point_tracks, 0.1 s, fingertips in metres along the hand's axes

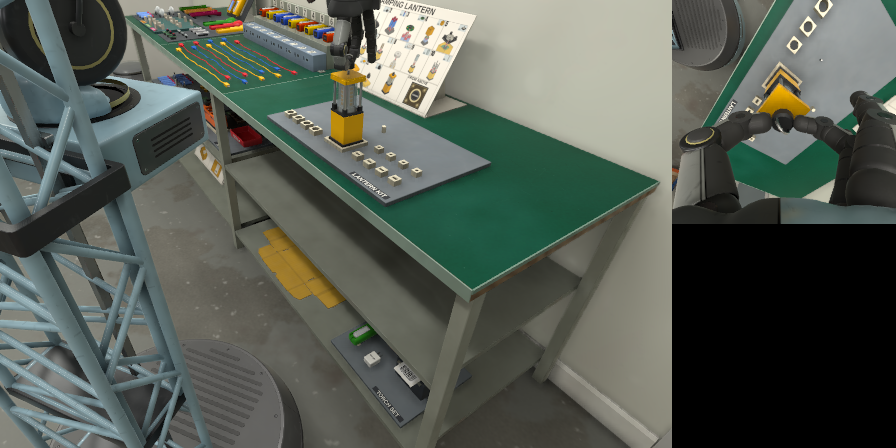R 28 -365 962, -1 79 62, 34 -58 75, 25, tips 0 -27 158, 30 95 177, 0 22 160, -30 95 176. Camera 1288, 2 -80 -60
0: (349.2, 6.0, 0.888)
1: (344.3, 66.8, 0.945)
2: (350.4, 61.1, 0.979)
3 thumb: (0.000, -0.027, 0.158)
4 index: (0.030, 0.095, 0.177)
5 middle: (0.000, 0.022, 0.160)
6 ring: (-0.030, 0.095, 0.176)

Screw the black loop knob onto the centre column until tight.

0: (349.3, 7.2, 0.889)
1: (345.3, 66.9, 0.952)
2: (349.5, 63.1, 0.974)
3 thumb: (0.000, -0.022, 0.156)
5 middle: (0.000, 0.015, 0.157)
6 ring: (-0.030, 0.094, 0.176)
